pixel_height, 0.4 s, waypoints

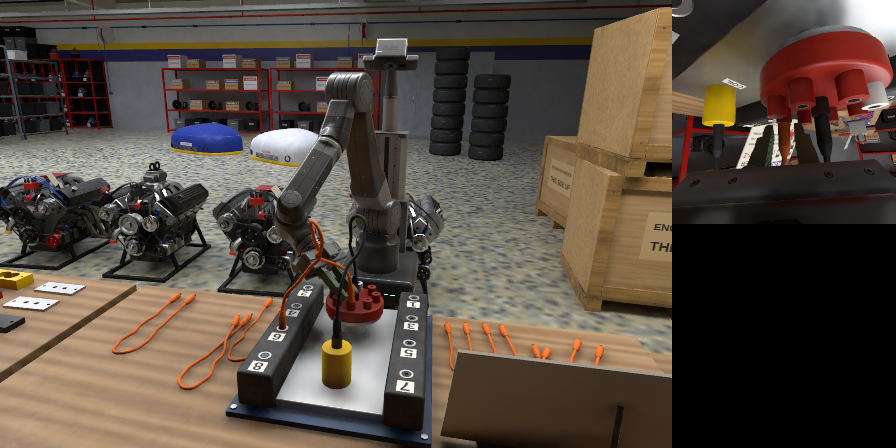R 29 434 909, 61 57 -55, 67 1 74, 25. Base. Camera 577, 0 29 96, 100 -1 0

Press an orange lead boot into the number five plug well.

R341284154500500500500 B500500500
